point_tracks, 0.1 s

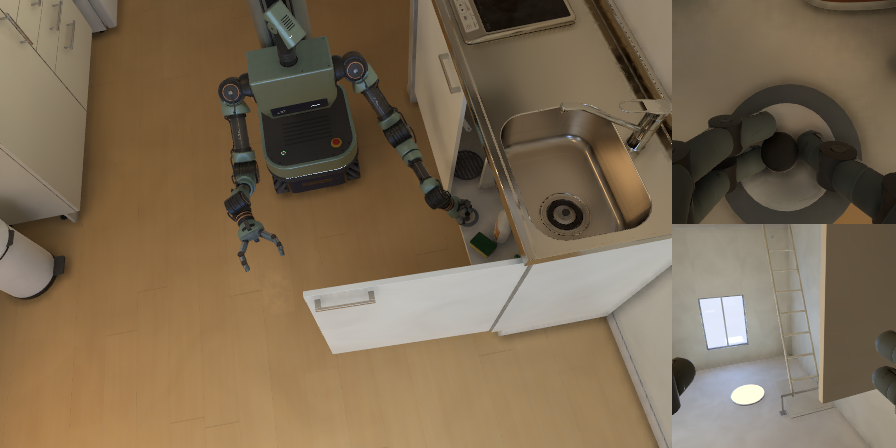R -237 114 1721, 45 79 -43, 89 -44 12, 105, tips 0 -62 146, 12 61 146, -12 61 147. L 552 -41 2204, 69 26 68, -12 96 -24, 13, tips 0 16 145, 12 -13 146, -12 -17 147. Camera 2041, -11 -44 -89
0: (249.0, 228.8, 1.772)
1: (245.3, 266.3, 1.713)
2: (280.0, 249.2, 1.728)
3: (0.000, -0.062, 0.146)
4: (0.012, 0.061, 0.146)
5: (-0.012, 0.061, 0.147)
10: (451.2, 205.3, 2.122)
11: (466.3, 217.1, 2.200)
12: (466.8, 209.5, 2.208)
13: (0.000, 0.016, 0.145)
14: (0.012, -0.013, 0.146)
15: (-0.012, -0.017, 0.147)

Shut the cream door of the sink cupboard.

0: (249.0, 228.7, 1.772)
1: (245.4, 266.3, 1.713)
2: (280.0, 249.2, 1.728)
4: (0.012, 0.061, 0.147)
10: (448.3, 206.3, 2.122)
11: (463.5, 217.8, 2.200)
12: (464.0, 210.7, 2.208)
13: (0.000, 0.014, 0.145)
14: (0.012, -0.014, 0.146)
15: (-0.012, -0.014, 0.146)
